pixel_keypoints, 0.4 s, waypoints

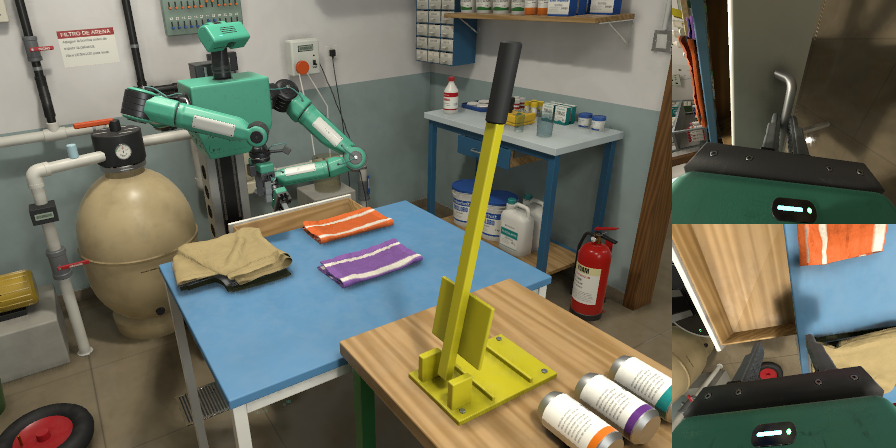R -238 -96 1790, 5 91 41, 49 33 -81, 62. L -190 -24 2174, 44 78 -45, -22 57 79, 12. Base. Camera 1586, -5 -91 -41

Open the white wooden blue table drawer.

R424404500 L439454507450489506450485510 B500500500
